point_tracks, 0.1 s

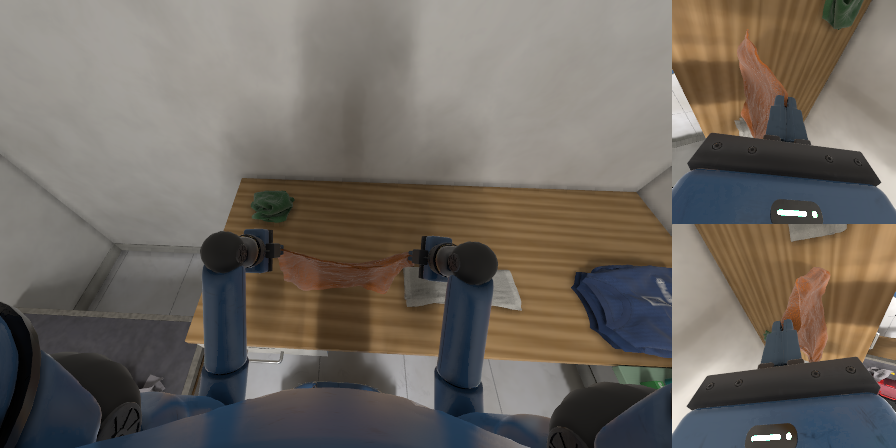R 203 82 695, -16 6 98, -10 99 -8, 3. L -154 67 706, 22 8 97, 0 -100 8, 4. Base. Head 3 54. Camera 1758, 0 -58 -81
0: (439.7, 258.2, 0.577)
1: (414.6, 250.8, 0.696)
2: (413.8, 259.6, 0.694)
10: (252.2, 249.8, 0.589)
11: (275.9, 244.4, 0.707)
12: (275.8, 253.5, 0.705)
base: (0.000, 0.000, 0.000)
head: (0.051, 0.950)

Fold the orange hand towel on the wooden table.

0: (439.6, 258.3, 0.576)
1: (414.4, 251.1, 0.695)
2: (413.7, 259.5, 0.693)
10: (252.0, 250.0, 0.588)
11: (275.8, 244.1, 0.706)
12: (275.7, 254.1, 0.704)
head: (0.050, 0.950)
